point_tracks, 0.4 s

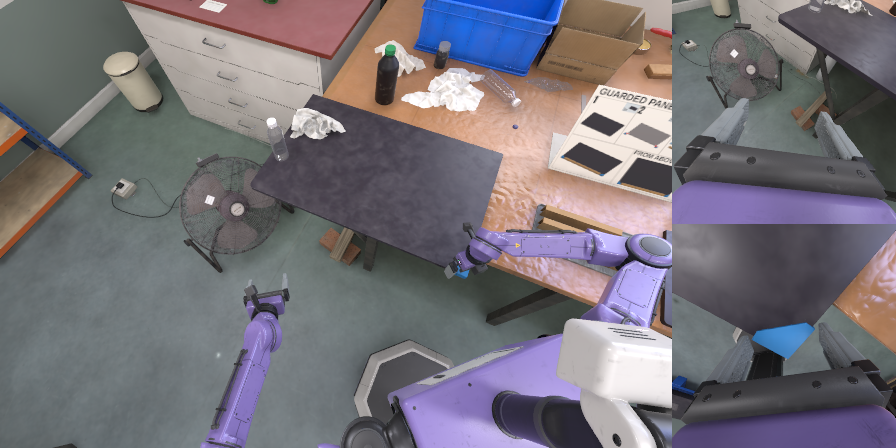R 411 144 1008, 4 44 90, 95 -30 11, 93. L -206 177 946, -13 -48 87, 98 -17 5, 94. Base. Camera 1823, -4 -44 -90
0: (475.3, 254.3, 0.901)
1: (446.0, 272.9, 1.002)
2: (477.2, 261.8, 1.015)
10: (264.6, 309.9, 0.842)
11: (285.9, 277.9, 0.949)
12: (248.7, 284.7, 0.943)
base: (0.000, 0.000, 0.000)

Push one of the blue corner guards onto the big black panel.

0: (476.4, 256.6, 0.898)
1: (446.9, 275.1, 0.999)
2: (478.3, 263.9, 1.012)
10: (264.6, 309.8, 0.842)
11: (285.9, 277.8, 0.949)
12: (248.7, 284.6, 0.943)
